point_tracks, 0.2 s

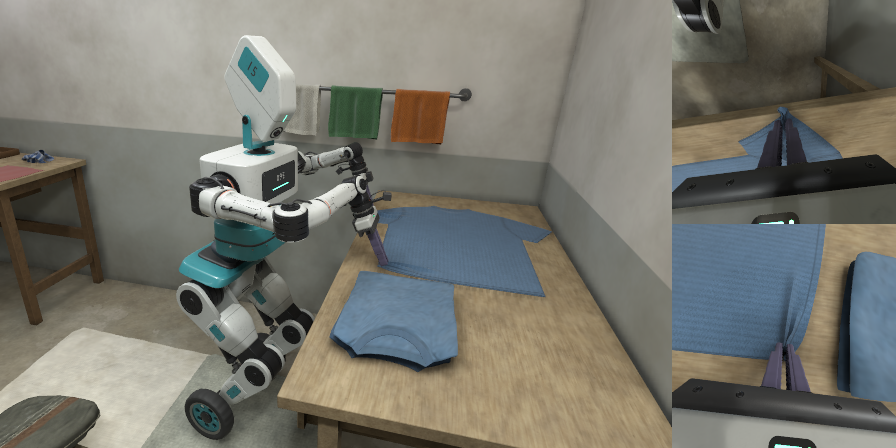R 152 116 1348, 38 89 26, -23 36 -90, 8. L 149 -59 1775, 31 91 28, 23 -36 90, 8. Base. Camera 1432, 3 -92 -38
0: (369.1, 226.1, 1.318)
1: (383.1, 257.6, 1.361)
2: (381.9, 261.4, 1.336)
10: (362.1, 182.3, 1.741)
11: (371.0, 207.9, 1.788)
12: (370.0, 210.1, 1.763)
base: (0.000, 0.000, 0.000)

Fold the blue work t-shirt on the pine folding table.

0: (369.1, 226.8, 1.320)
1: (383.0, 258.5, 1.362)
2: (382.1, 261.7, 1.340)
10: (362.4, 182.9, 1.742)
11: (370.9, 208.8, 1.787)
12: (370.1, 210.6, 1.766)
